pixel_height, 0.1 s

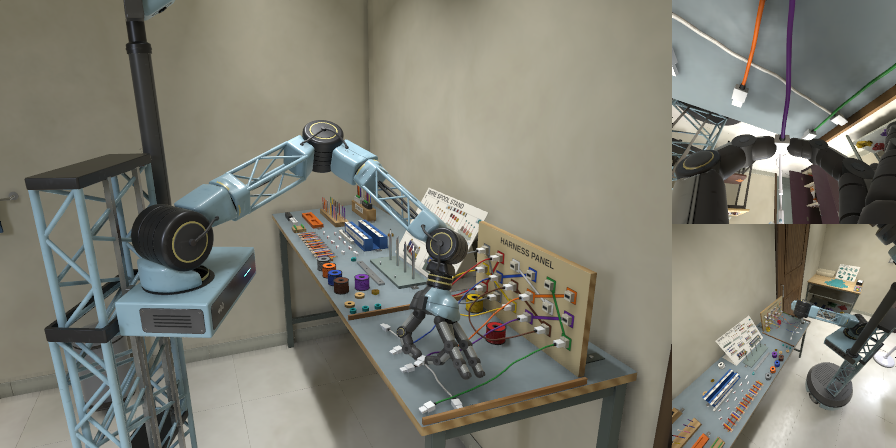R 181 652 1015, -25 90 -35, 73 -6 -68, 11, tips 0 -21 157, 30 126 155, 0 14 160, -30 123 158. Base. Camera 719, -1 29 96, 100 4 0

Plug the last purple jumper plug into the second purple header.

R434342106500473500489t500511495i500501500m500480488r500503498 B500500500
